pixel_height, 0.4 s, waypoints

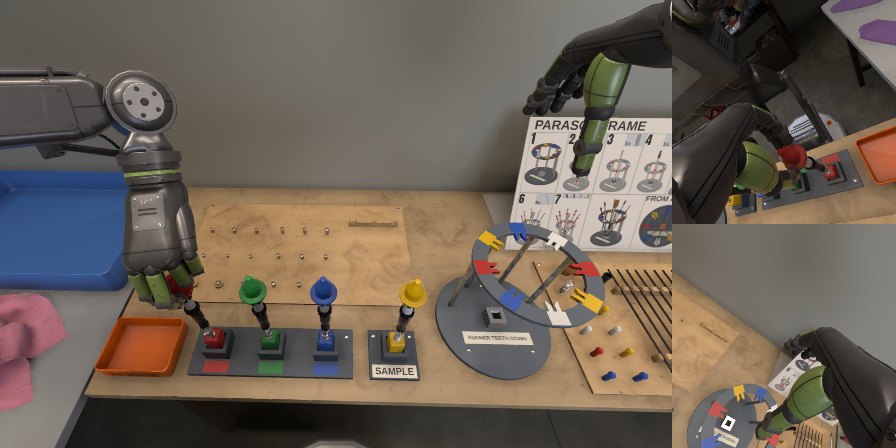R 252 208 322, 0 100 0, 0 0 100, 96, tips 15 -12 123, 21 106 124, 4 106 125, -13 107 122, -28 104 102. L -220 381 230, -1 100 0, -15 0 99, 31, tips 15 -24 124, 24 -69 125, 6 -70 126, -10 -40 66, -22 -40 58. Base. Head 0 49. Camera 620, 0 75 66, 100 0 0

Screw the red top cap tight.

R556131412 L172281239500390501501t500500500i499500500m500500500r500500500l500500500 B500500500
